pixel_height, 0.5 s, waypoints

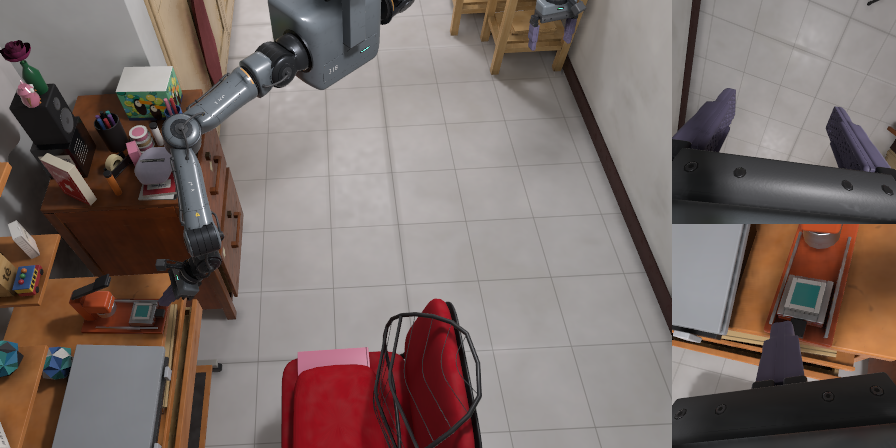R -529 1373 688, -68 68 -28, -38 0 92, 0. L 574 1019 1313, 9 98 -16, -98 5 -19, 94. Base. Camera 1476, -3 83 56, 100 4 0

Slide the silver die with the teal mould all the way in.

R168308055499500501501 L549040457
